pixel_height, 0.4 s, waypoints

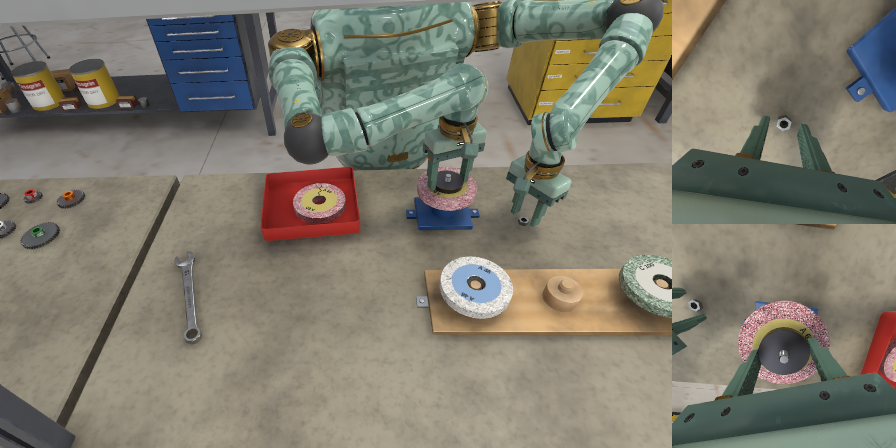R 204 572 693, 0 100 1, -96 0 -29, 65. L 376 651 656, 1 100 -1, -53 1 85, 40. Base. Camera 678, -4 71 71, 100 6 0

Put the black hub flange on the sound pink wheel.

R447179105500500500490 L523218013500500500500 B500500500
